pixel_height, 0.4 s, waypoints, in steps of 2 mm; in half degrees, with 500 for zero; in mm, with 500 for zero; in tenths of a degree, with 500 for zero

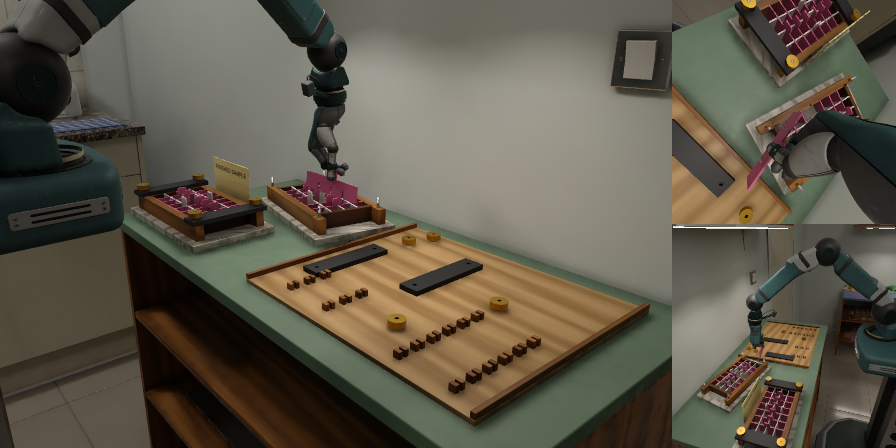R 9 288 1131, 47 80 -38, -53 60 60, 0, tips 36 58 115, 20 41 118, 5 40 110. Base. Camera 1254, 0 33 94, 100 1 0

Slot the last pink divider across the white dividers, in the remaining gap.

R334163483500440494500t495503499i500498499m500500500 B500500500
